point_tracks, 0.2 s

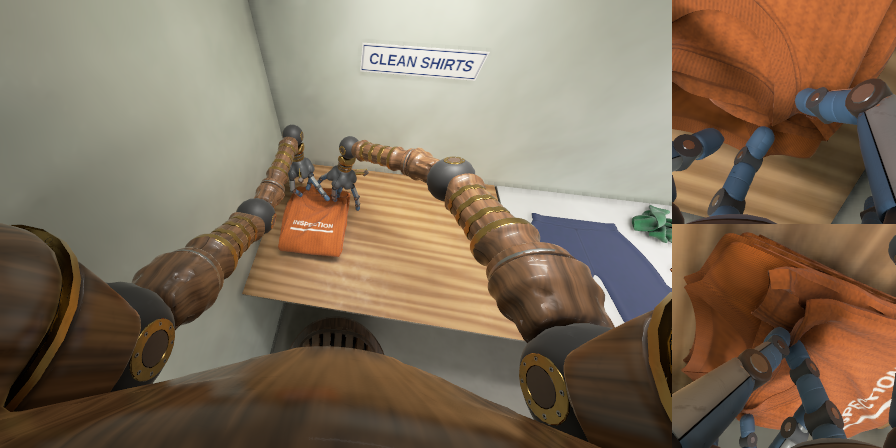R 4 -133 1080, -17 56 81, -49 67 -56, 0, tips 0 -5 181, 116 0 177, 0 12 184, -116 0 177. L -157 -165 1101, 5 66 75, -57 64 -52, 36, tips 0 28 179, 144 0 159, 0 -28 179, -146 0 158. Base. Head 5 60. Camera 1770, 0 -49 -87
0: (340.6, 177.4, 0.982)
1: (336.8, 194.1, 1.085)
2: (334.8, 196.6, 1.074)
3: (0.000, -0.005, 0.181)
4: (0.116, 0.000, 0.177)
5: (0.000, 0.012, 0.184)
6: (-0.116, 0.000, 0.177)
10: (298.9, 168.9, 1.010)
11: (299.3, 192.7, 1.086)
12: (306.6, 186.3, 1.115)
13: (0.000, 0.028, 0.179)
14: (0.144, 0.000, 0.159)
15: (0.000, -0.028, 0.179)
16: (-0.146, 0.000, 0.158)
base: (0.000, 0.000, 0.000)
head: (0.086, 1.047)

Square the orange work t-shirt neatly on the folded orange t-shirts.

3: (0.000, 0.026, 0.163)
5: (0.000, -0.033, 0.151)
10: (298.9, 169.7, 1.014)
11: (299.3, 193.3, 1.090)
12: (306.6, 186.9, 1.119)
14: (0.147, 0.000, 0.157)
16: (-0.146, 0.000, 0.157)
